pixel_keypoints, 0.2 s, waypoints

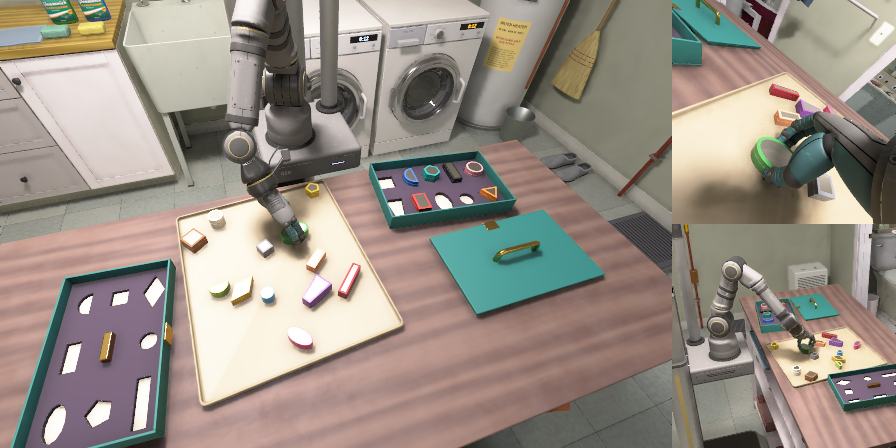R -95 15 758, 19 54 82, 46 68 -57, 35, tips 13 15 104, 20 63 105, 5 63 105. Base. Camera 1478, 2 -65 -76

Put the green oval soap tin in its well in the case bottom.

R444450483458491480466509492t501513498i499493499m500493499 B500500500
